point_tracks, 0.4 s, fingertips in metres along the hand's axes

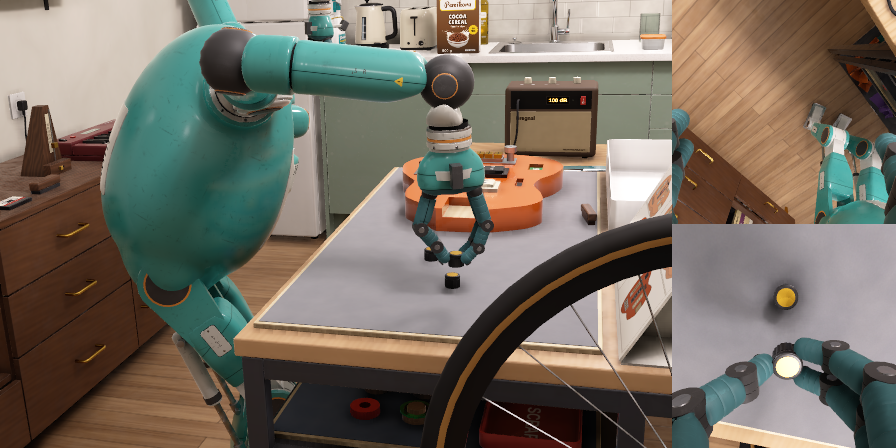R 164 39 1188, 8 95 29, 99 -10 5, 12, tips 0 -15 145, 12 15 146, -12 14 146. L -34 -390 2219, 5 96 29, 50 23 -84, 126, tips 0 75 145, 12 -74 147, -12 -74 147. Base. Camera 1324, -4 -96 -29
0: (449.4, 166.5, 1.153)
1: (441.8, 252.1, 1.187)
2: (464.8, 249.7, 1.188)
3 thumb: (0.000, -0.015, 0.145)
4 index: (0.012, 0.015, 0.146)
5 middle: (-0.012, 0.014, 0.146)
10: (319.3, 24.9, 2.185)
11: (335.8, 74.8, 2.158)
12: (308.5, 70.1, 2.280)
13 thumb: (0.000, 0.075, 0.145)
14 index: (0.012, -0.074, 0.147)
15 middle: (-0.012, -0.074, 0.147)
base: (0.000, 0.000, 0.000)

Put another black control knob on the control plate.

0: (440.1, 128.5, 1.257)
1: (436.6, 207.5, 1.292)
2: (449.8, 206.5, 1.292)
3 thumb: (0.000, -0.005, 0.141)
4 index: (0.012, 0.008, 0.144)
5 middle: (-0.012, 0.006, 0.143)
10: (319.4, 25.0, 2.185)
11: (335.8, 74.8, 2.158)
12: (308.6, 70.2, 2.280)
